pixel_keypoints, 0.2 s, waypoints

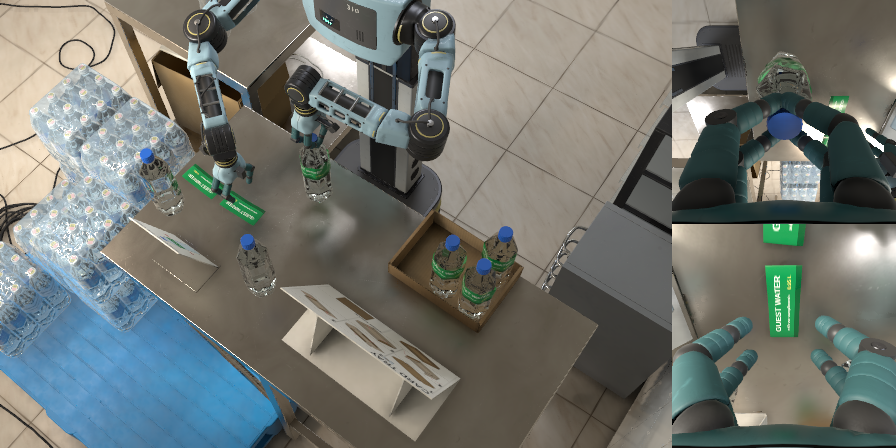R -271 -101 2017, 5 47 88, 58 -73 36, 56, tips 18 -36 131, 19 36 131, -19 36 131, -19 -36 131. L -61 -214 1907, 6 47 88, -60 72 -34, 0, tips 20 4 128, 19 -7 129, -19 -8 129, -19 10 130. Base. Camera 1840, -5 -47 -88

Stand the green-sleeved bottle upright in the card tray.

R391407500389460499409425501t500500500i500500500m500500500r500500500 L471313477472362479477354479t499479487i500534473m500534474r500462471 B500500500
